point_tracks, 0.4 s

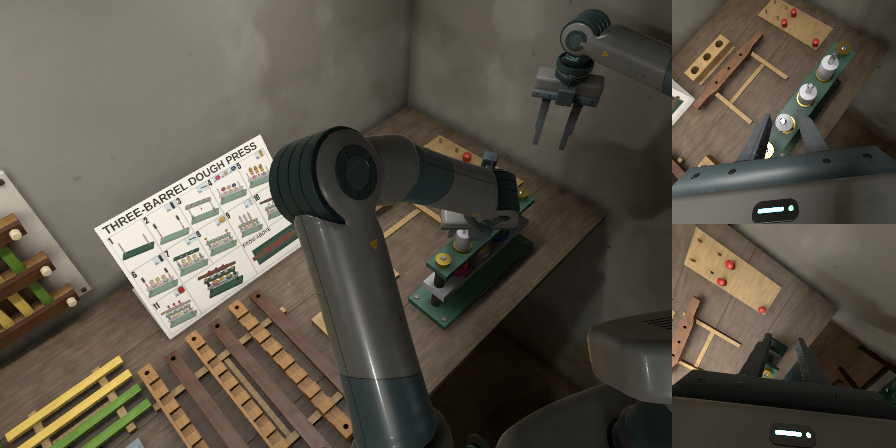R 489 -192 1142, 6 66 75, 92 25 -30, 46. L 264 14 1022, 8 22 97, 100 0 -8, 47. Base. Camera 997, -6 -66 -75
0: (563.6, 94.2, 1.052)
1: (533.7, 136.3, 1.151)
2: (563.9, 142.1, 1.132)
10: (475.1, 216.3, 0.906)
11: (480.1, 230.0, 1.020)
12: (447.1, 230.0, 1.025)
base: (0.000, 0.000, 0.000)

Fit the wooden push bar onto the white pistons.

0: (563.4, 94.3, 1.052)
1: (533.6, 136.3, 1.151)
2: (563.8, 142.1, 1.132)
10: (465.5, 190.7, 0.857)
11: (473.7, 211.7, 0.968)
12: (438.8, 210.7, 0.975)
